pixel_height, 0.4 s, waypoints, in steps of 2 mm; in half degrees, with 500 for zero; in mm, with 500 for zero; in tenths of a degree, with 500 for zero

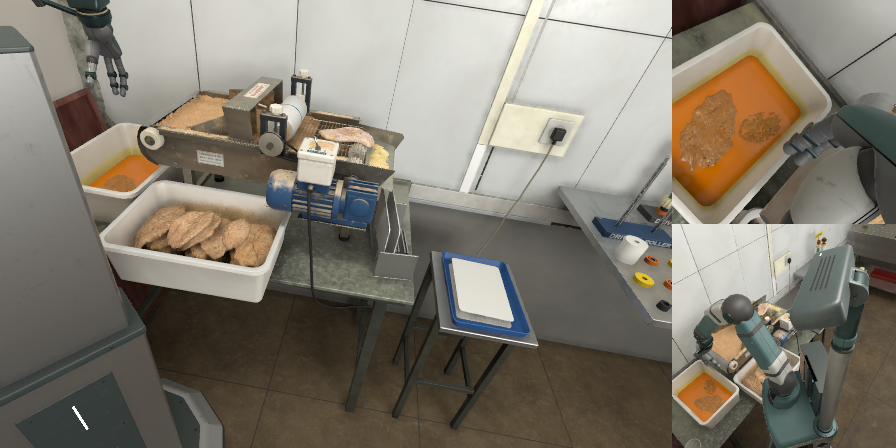R -511 330 883, 0 90 -43, 2 43 90, 96, tips 15 -10 124, 21 104 125, 4 104 126. Base. Camera 1465, 7 60 79, 99 -12 0

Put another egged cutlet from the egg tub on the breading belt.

R102086567501500500500t500500500i500500500m500500500 B500500500
